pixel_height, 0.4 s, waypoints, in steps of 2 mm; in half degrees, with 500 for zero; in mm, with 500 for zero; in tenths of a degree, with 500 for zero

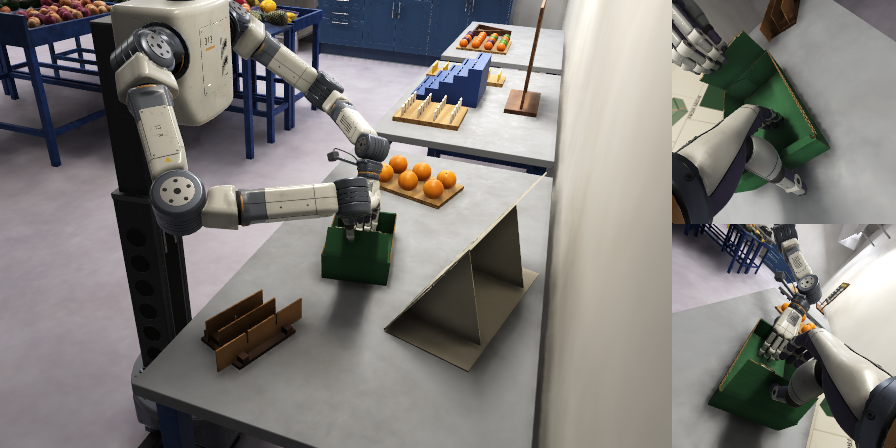R 65 646 1110, 6 96 29, 19 -29 94, 41, tips 15 18 124, 21 74 125, 4 74 125, -13 75 122, -28 77 109. L 88 755 1282, 1 100 3, 16 -3 99, 96, tips 15 13 123, 21 -105 124, 5 -101 125, -13 -107 122, -28 -104 102. Base. Camera 1624, 2 50 87, 100 -4 0

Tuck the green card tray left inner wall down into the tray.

R353226489500500500497t501503500i500500500m500500500r500500500 L356231429505501501499t500499500i500500500m499502502r500500500l500500500 B500500500
